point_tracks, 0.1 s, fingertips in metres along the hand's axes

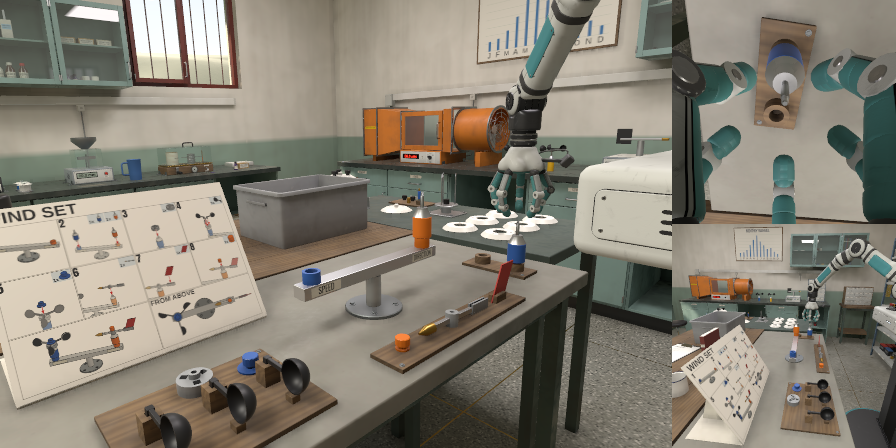R 443 -38 1066, 3 97 23, -100 1 8, 70, tips 0 -43 146, 41 -13 147, 25 34 147, -25 35 146, -41 -13 147. Base. Camera 380, -3 -97 -22
0: (521.2, 157.4, 1.039)
1: (537.0, 207.0, 1.063)
2: (498.8, 207.5, 1.070)
3 thumb: (0.000, -0.043, 0.146)
4 index: (0.041, -0.013, 0.147)
5 middle: (0.025, 0.034, 0.147)
6 ring: (-0.025, 0.035, 0.146)
7 little: (-0.041, -0.013, 0.147)
base: (0.000, 0.000, 0.000)

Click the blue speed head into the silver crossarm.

0: (520.2, 170.5, 1.046)
1: (534.7, 219.6, 1.068)
2: (500.3, 220.2, 1.075)
3 thumb: (0.000, -0.039, 0.146)
4 index: (0.036, -0.012, 0.147)
5 middle: (0.023, 0.031, 0.147)
6 ring: (-0.023, 0.032, 0.146)
7 little: (-0.036, -0.012, 0.147)
